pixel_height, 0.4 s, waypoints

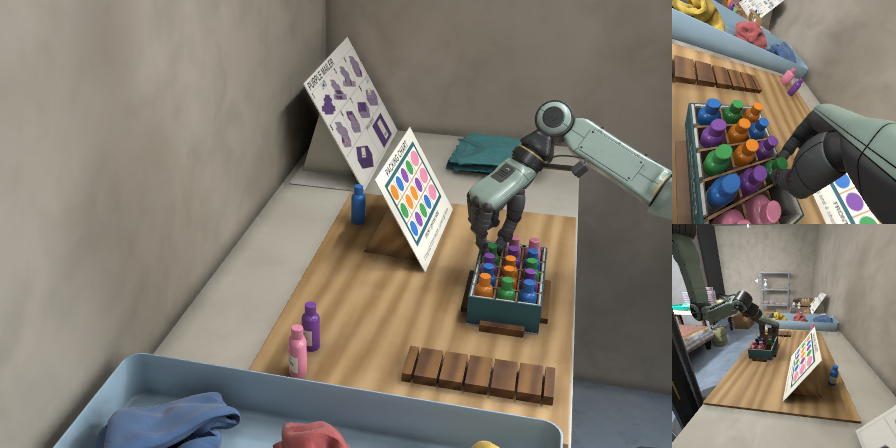R 302 802 1453, -5 100 -3, -89 -6 -45, 5, tips 20 40 148, 21 74 150, 8 54 76, -13 52 67. Base. Camera 908, 0 46 89, 100 0 0

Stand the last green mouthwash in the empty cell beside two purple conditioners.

R491245103500500500502t500498500i500502500m500499501r500500500 B500500500
